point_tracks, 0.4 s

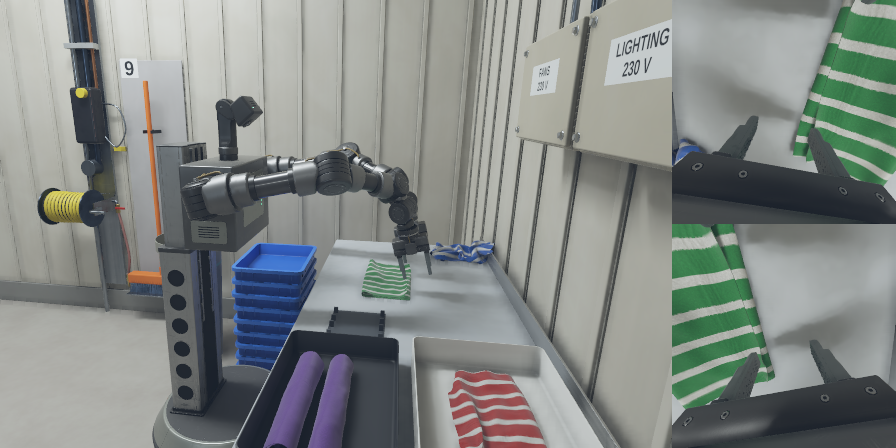R 259 156 1372, 24 95 21, 96 -20 -20, 70. L 284 118 1520, 24 95 21, -96 20 20, 70. Base. Camera 558, 1 -97 -25
0: (408.2, 236.3, 1.347)
1: (402.0, 274.2, 1.381)
2: (430.0, 269.1, 1.363)
10: (408.3, 224.1, 1.495)
11: (402.7, 258.6, 1.529)
12: (427.9, 253.9, 1.511)
base: (0.000, 0.000, 0.000)

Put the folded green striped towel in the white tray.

0: (408.1, 236.9, 1.341)
1: (402.5, 274.3, 1.374)
2: (426.4, 270.9, 1.360)
10: (408.0, 223.8, 1.501)
11: (402.8, 257.6, 1.534)
12: (424.6, 254.4, 1.519)
